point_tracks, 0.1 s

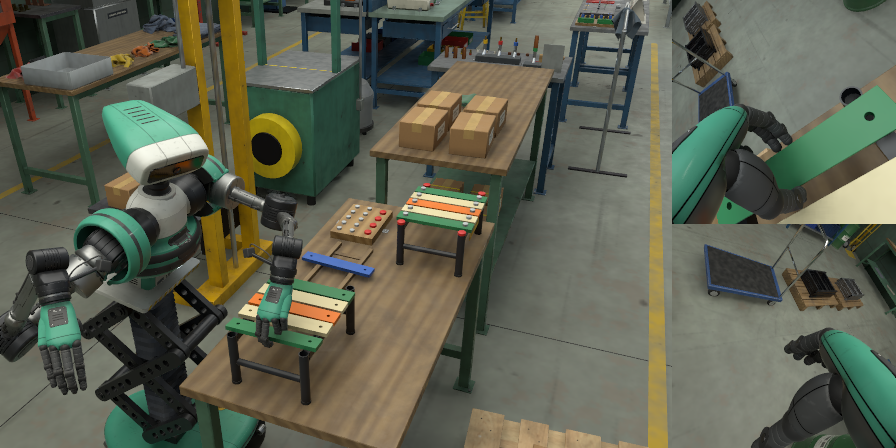R -518 287 1311, 2 87 49, 36 45 -82, 96, tips 15 -12 123, 21 106 124, 4 106 125, -13 107 122, -28 104 102. L -156 269 1620, 7 80 60, 38 -58 72, 48, tips 15 -15 124, 24 -78 125, 6 -78 125, -10 -41 60, -22 -40 54. Base. Camera 1179, -2 -88 -48
0: (64.2, 317.7, 1.253)
1: (76.4, 348.2, 1.359)
2: (78.6, 384.3, 1.264)
3: (0.015, -0.012, 0.123)
4: (0.021, 0.106, 0.124)
5: (0.004, 0.106, 0.125)
6: (-0.013, 0.107, 0.122)
7: (-0.028, 0.104, 0.102)
10: (265.3, 296.0, 1.548)
11: (278.1, 321.8, 1.645)
12: (265.7, 341.0, 1.595)
13: (0.015, -0.015, 0.124)
14: (0.024, -0.078, 0.125)
15: (0.006, -0.078, 0.125)
16: (-0.010, -0.041, 0.060)
17: (-0.022, -0.040, 0.054)
base: (0.000, 0.000, 0.000)

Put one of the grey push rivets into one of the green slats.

0: (64.1, 317.7, 1.253)
1: (76.4, 348.3, 1.359)
2: (78.5, 384.3, 1.264)
10: (263.5, 297.2, 1.542)
11: (278.3, 319.3, 1.644)
12: (266.5, 340.0, 1.599)
14: (0.023, -0.078, 0.125)
15: (0.006, -0.079, 0.125)
16: (-0.010, -0.041, 0.065)
17: (-0.022, -0.040, 0.056)
